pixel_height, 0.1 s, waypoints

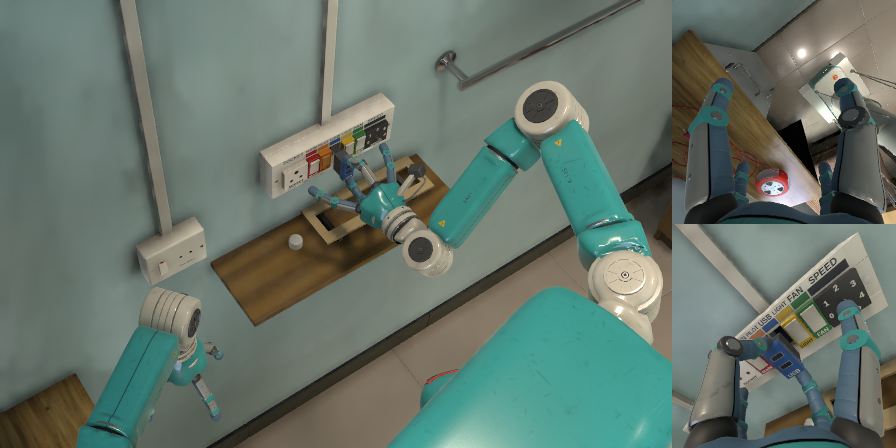R 85 1231 994, -59 1 81, 8 100 4, 39, tips 0 -25 122, 75 0 122, 0 27 122, -75 0 122. L -172 1321 627, 0 100 0, 68 0 73, 126, tips 0 73 123, 73 0 123, 0 -73 123, -73 0 123. Base. Camera 1431, 4 81 58, 100 -5 0

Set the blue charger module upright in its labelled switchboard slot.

R345164201499500501485t500524487i500500500m500464479r499500500 L183384109500500500500 B500500500
